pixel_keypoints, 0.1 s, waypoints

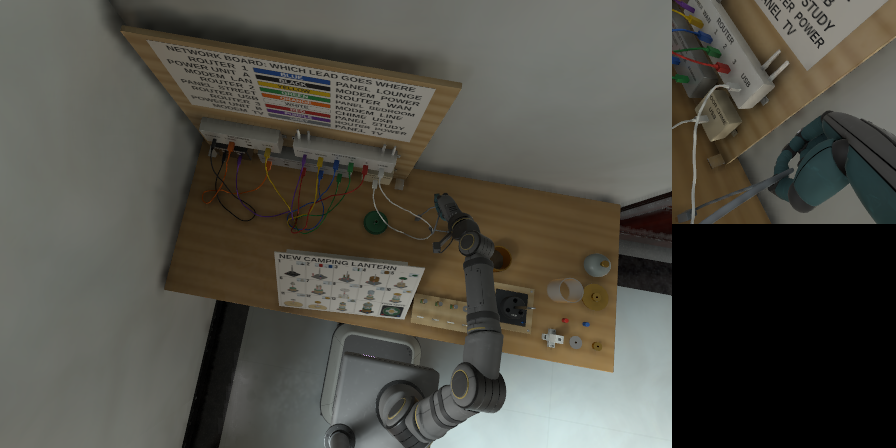R 288 -50 1122, -5 -2 100, -22 -97 -3, 0, tips 14 35 90, 16 42 91, 5 37 53. Base. Camera 1356, 1 -19 -98

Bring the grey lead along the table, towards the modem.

R618473439602477447601461444t503514490i503488491m500500500 B500500500
